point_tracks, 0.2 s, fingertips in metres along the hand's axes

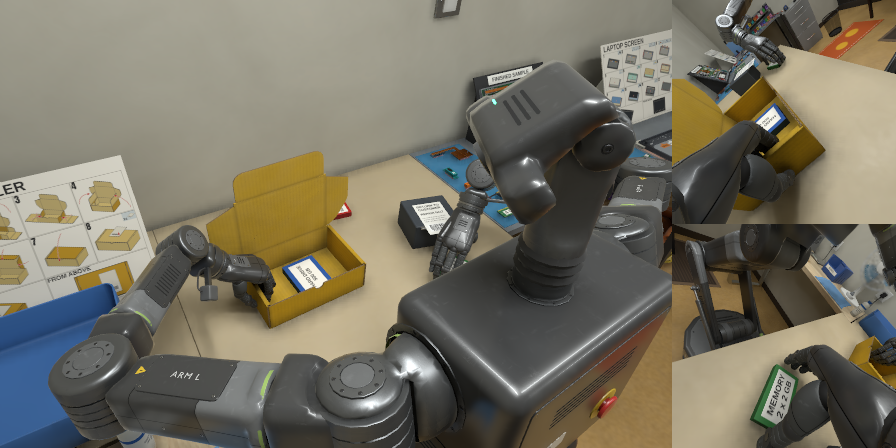R 284 101 1073, -3 76 64, -51 54 -67, 96, tips 15 -12 123, 21 106 124, 4 106 126, -13 107 122, -28 104 102. L -167 165 972, 5 74 67, -90 32 -28, 4, tips 15 -38 123, 21 -57 125, 4 -57 126, -12 -54 121, -27 -55 109. Base. Camera 1566, 2 -76 -65
0: (466.2, 227.3, 0.996)
1: (463.4, 251.5, 1.112)
2: (446.9, 281.3, 1.034)
3 thumb: (0.015, -0.012, 0.123)
4 index: (0.021, 0.106, 0.124)
5 middle: (0.004, 0.106, 0.126)
6 ring: (-0.013, 0.107, 0.122)
7 little: (-0.028, 0.104, 0.102)
10: (246.8, 262.1, 0.891)
11: (251.7, 302.3, 0.969)
12: (262.4, 298.2, 0.975)
13 thumb: (0.015, -0.038, 0.123)
14 index: (0.021, -0.057, 0.125)
15 middle: (0.004, -0.057, 0.126)
16 ring: (-0.012, -0.054, 0.121)
17 little: (-0.027, -0.055, 0.109)
base: (0.000, 0.000, 0.000)

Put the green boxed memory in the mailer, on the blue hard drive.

0: (465.7, 229.5, 0.999)
1: (462.9, 253.4, 1.115)
2: (446.4, 283.2, 1.038)
4 index: (0.021, 0.105, 0.125)
5 middle: (0.004, 0.106, 0.125)
6 ring: (-0.013, 0.106, 0.122)
10: (246.8, 262.1, 0.891)
11: (252.6, 302.0, 0.969)
12: (261.5, 298.6, 0.975)
13 thumb: (0.015, -0.056, 0.115)
14 index: (0.020, -0.040, 0.118)
15 middle: (0.004, -0.055, 0.125)
16 ring: (-0.011, -0.051, 0.120)
